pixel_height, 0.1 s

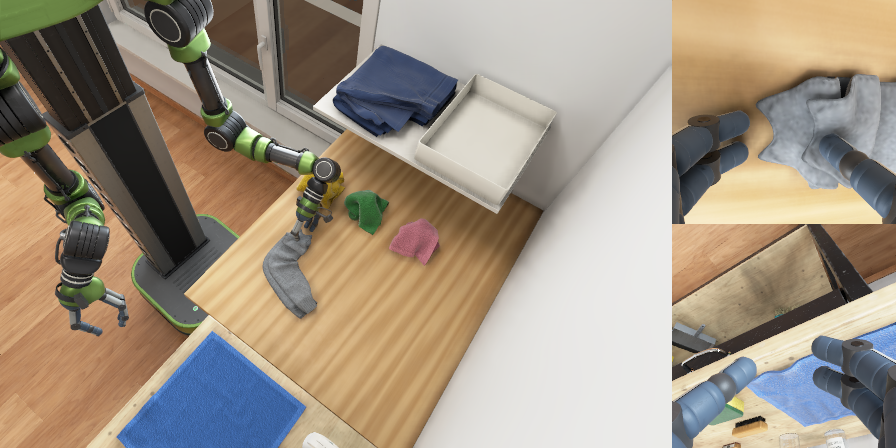R -485 1010 318, 24 91 -34, 86 -4 51, 37, tips 0 -27 146, 12 27 146, -12 27 146. L -44 1217 704, -13 97 -19, -56 -23 -79, 47, tips 0 33 145, 12 -31 147, -12 -31 147. Base. Camera 1241, 4 85 52, 100 -5 0

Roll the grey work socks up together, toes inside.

R108323231t500500500i500500500m500500500 L302232021511500492501t500500500i500500500m500499500 B500500500
